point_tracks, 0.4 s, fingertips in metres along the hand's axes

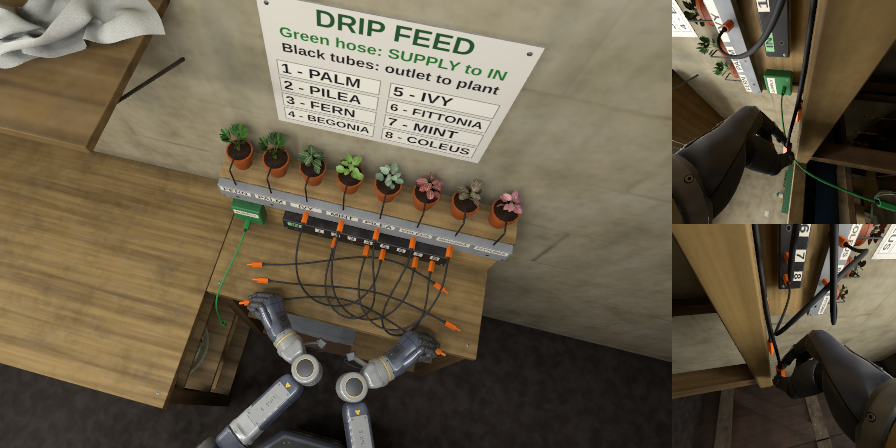R 245 313 1155, 86 24 44, 32 -94 -12, 1, tips 15 35 124, 17 58 125, 6 44 67, -10 40 59, -21 40 53. L -217 203 1196, -81 -12 58, -7 99 11, 1, tips 15 -34 124, 16 -57 126, 6 -44 67, -9 -40 59, -21 -40 54. Base. Camera 1985, 1 -38 -93
0: (394.2, 342.7, 1.102)
1: (431.7, 352.2, 1.156)
2: (434.5, 344.8, 1.153)
3 thumb: (0.015, 0.035, 0.124)
4 index: (0.017, 0.058, 0.125)
5 middle: (0.006, 0.044, 0.067)
6 ring: (-0.010, 0.040, 0.059)
7 little: (-0.021, 0.040, 0.053)
10: (285.8, 312.1, 1.127)
11: (251.0, 305.4, 1.197)
12: (251.4, 297.4, 1.195)
13 thumb: (0.015, -0.034, 0.124)
14 index: (0.016, -0.057, 0.126)
15 middle: (0.006, -0.044, 0.067)
16 ring: (-0.009, -0.040, 0.059)
17 little: (-0.021, -0.040, 0.054)
base: (0.000, 0.000, 0.000)

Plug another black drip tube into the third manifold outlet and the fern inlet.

0: (393.5, 348.5, 1.081)
1: (431.8, 357.9, 1.135)
2: (434.6, 350.5, 1.133)
3 thumb: (0.017, 0.051, 0.119)
4 index: (0.019, 0.044, 0.120)
5 middle: (0.006, 0.045, 0.063)
6 ring: (-0.010, 0.041, 0.057)
7 little: (-0.021, 0.040, 0.052)
10: (283.3, 317.2, 1.106)
11: (248.0, 310.0, 1.176)
12: (248.4, 302.1, 1.174)
13 thumb: (0.017, -0.050, 0.118)
14 index: (0.019, -0.041, 0.120)
15 middle: (0.007, -0.045, 0.063)
16 ring: (-0.010, -0.042, 0.057)
17 little: (-0.021, -0.041, 0.051)
